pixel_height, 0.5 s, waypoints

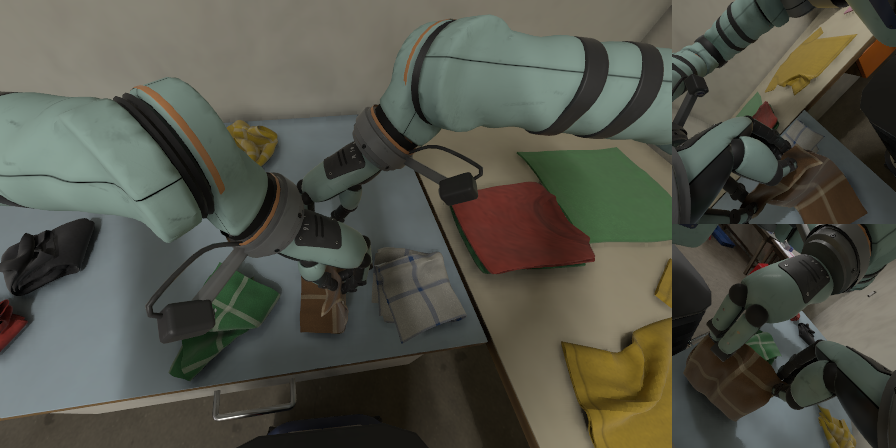R -3 285 200, -2 100 0, -99 -2 -14, 0, tips 12 36 103, 17 48 105, 4 50 105. L 6 286 122, 2 100 0, -99 2 -14, 0, tips 14 -37 102, 19 -48 105, 4 -48 104. Base. Head -5 38. Camera 567, 2 82 58, 100 -2 0

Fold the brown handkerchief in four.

R348236247500500500501t505526486i499481491m500490495 L357291246500500500500t503476486i497519491m499508496 B500500500
